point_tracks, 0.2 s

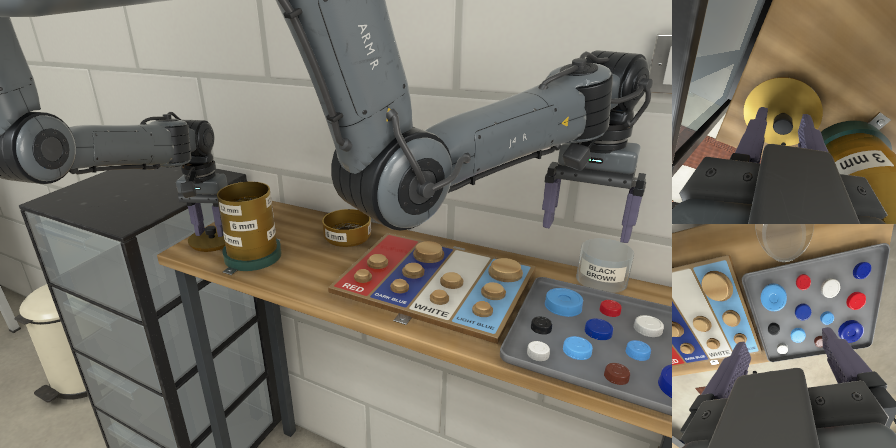R 368 0 770, 6 89 45, 84 19 -50, 94. L -276 11 1155, 6 89 45, 98 4 -22, 42. Base. Camera 541, -6 -89 -45
0: (599.0, 144.9, 0.717)
1: (545.0, 216.0, 0.799)
2: (629.2, 231.1, 0.742)
10: (199.8, 177.1, 1.101)
11: (222.8, 228.4, 1.148)
12: (196.7, 227.3, 1.161)
base: (0.000, 0.000, 0.000)

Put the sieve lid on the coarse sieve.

10: (199.8, 177.0, 1.101)
11: (214.3, 228.0, 1.152)
12: (205.0, 227.6, 1.157)
